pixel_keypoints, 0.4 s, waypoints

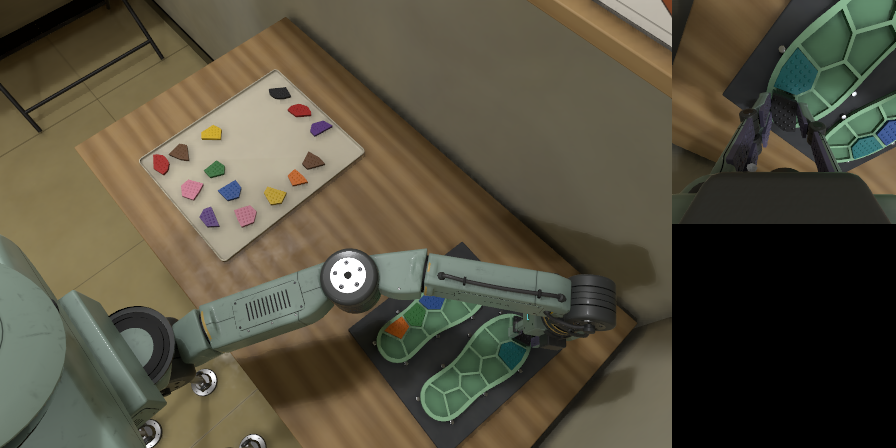R 378 218 895, 0 41 91, -99 -15 6, 33. Base. Camera 962, 0 -40 -91

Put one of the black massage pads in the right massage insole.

R714642502699664502677659502 B499500500
